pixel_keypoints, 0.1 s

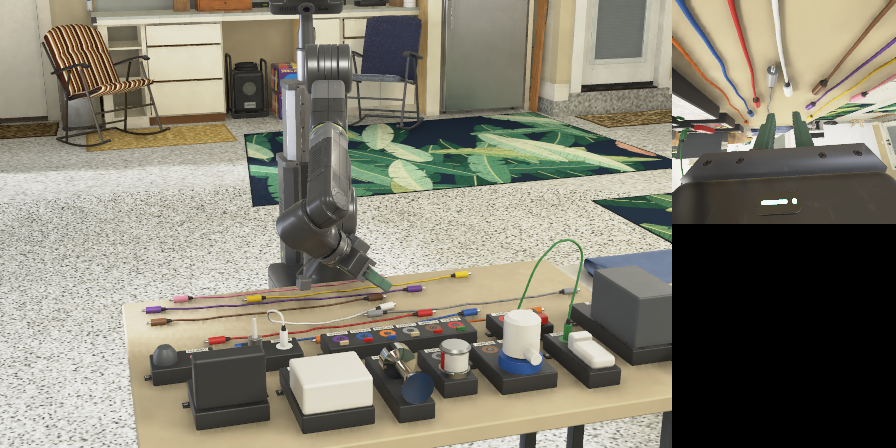R 88 116 1800, 68 51 53, -47 -26 85, 24. Base. Camera 710, -1 -95 -30

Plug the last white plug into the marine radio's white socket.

R503560507552600510540590509 B500500500
